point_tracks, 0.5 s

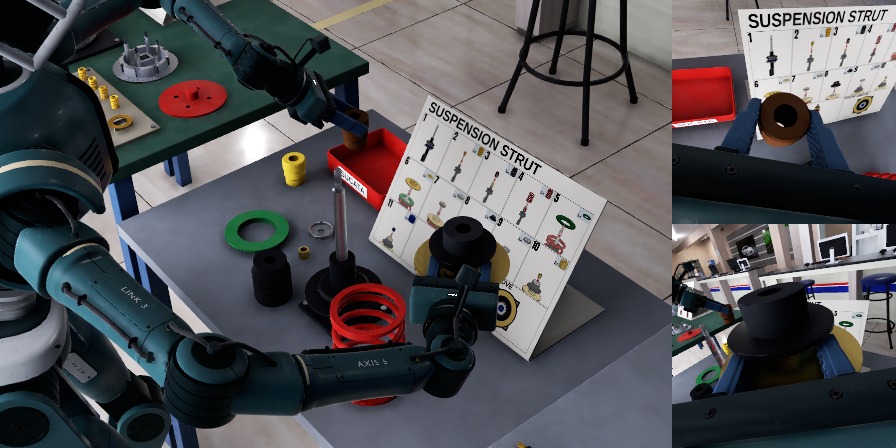R 173 44 1432, 19 -62 76, 98 9 -18, 54. L 32 -178 1794, 77 36 53, 24 60 -76, 46. Base. Camera 2022, -4 -78 -63
0: (451.4, 315.1, 1.341)
1: (434.2, 252.3, 1.439)
2: (487.9, 257.2, 1.425)
10: (298.8, 89.3, 1.731)
11: (358.6, 129.6, 1.769)
12: (348.8, 109.3, 1.820)
base: (0.000, 0.000, 0.000)

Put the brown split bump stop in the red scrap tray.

0: (450.9, 314.6, 1.341)
1: (438.0, 251.9, 1.437)
2: (483.2, 256.0, 1.426)
10: (314.4, 99.2, 1.842)
11: (369.2, 130.4, 1.897)
12: (356.0, 115.0, 1.938)
